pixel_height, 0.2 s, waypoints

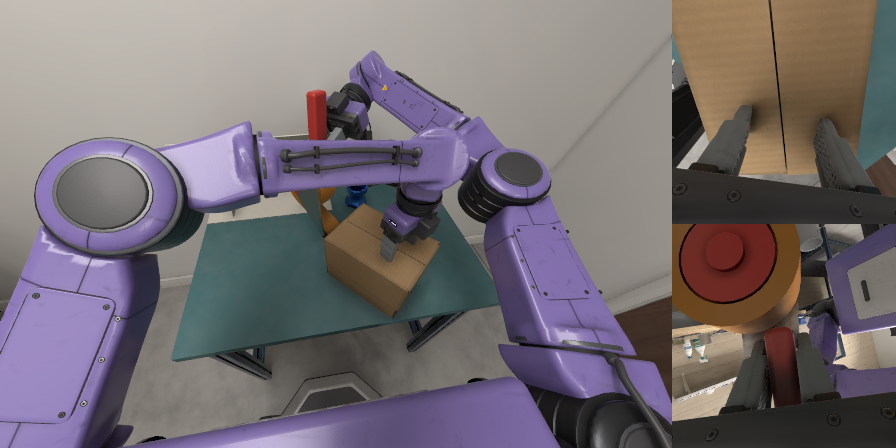R -40 250 390, -55 41 -73, 78 -7 -62, 26. L 132 387 267, 0 100 0, 80 0 61, 60. Base. Head -8 50. Camera 572, 0 77 64, 100 0 0

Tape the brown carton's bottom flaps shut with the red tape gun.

R316156317499501500490 L397246179500501501501 B500500500
